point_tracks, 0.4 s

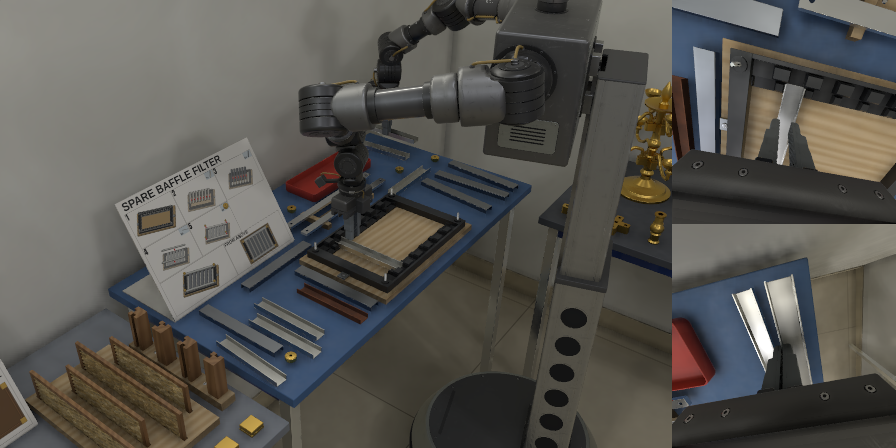R 166 -305 2388, 0 84 54, 61 -43 66, 1. L 42 23 1852, 2 85 52, 62 -43 66, 14. Base. Camera 1949, -1 -84 -54
0: (386.9, 95.5, 2.323)
1: (383.8, 130.9, 2.381)
2: (387.4, 128.7, 2.395)
10: (351.0, 190.6, 1.789)
11: (355.6, 229.0, 1.863)
12: (347.5, 234.8, 1.841)
base: (0.000, 0.000, 0.000)

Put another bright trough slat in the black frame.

0: (391.5, 93.9, 2.224)
1: (388.4, 130.9, 2.281)
2: (392.0, 128.7, 2.295)
10: (334.1, 197.6, 1.710)
11: (339.6, 237.2, 1.785)
12: (331.0, 243.4, 1.763)
